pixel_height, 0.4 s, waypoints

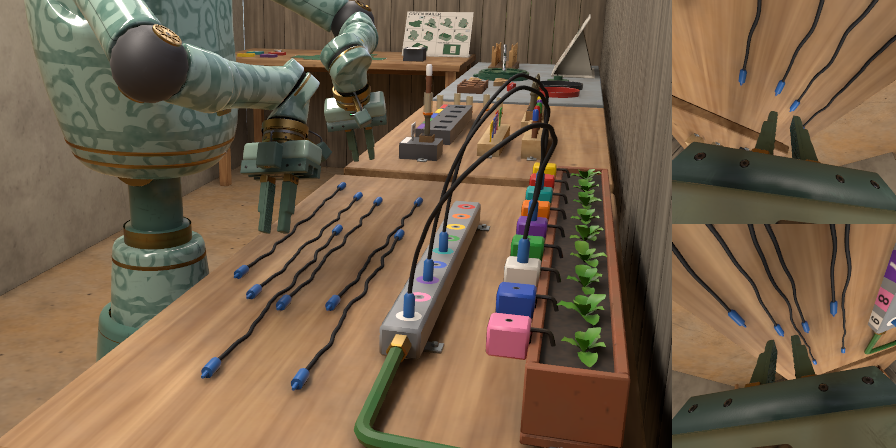R -90 347 1144, -9 88 -46, 89 -13 -44, 21. L 53 328 1560, 17 90 40, -98 15 9, 20. Base. Camera 439, 0 29 96, 100 0 0

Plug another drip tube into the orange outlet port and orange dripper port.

R266248055479484523497 L352179055534519511500 B500500500
